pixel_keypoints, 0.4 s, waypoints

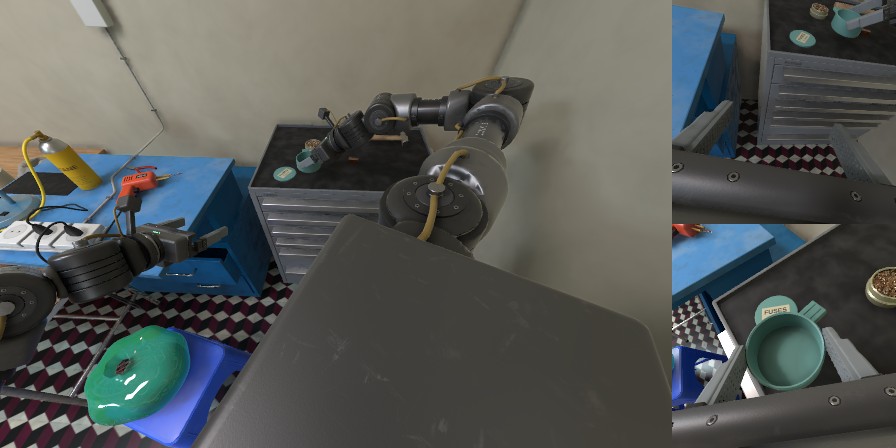R -87 -219 758, -68 15 72, 46 -68 58, 81. L -315 8 535, 21 -29 93, 97 19 -16, 105. Camera 532, 0 -65 -76

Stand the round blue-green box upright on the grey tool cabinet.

R510387571481413585497395565 L316532500388511501342496501
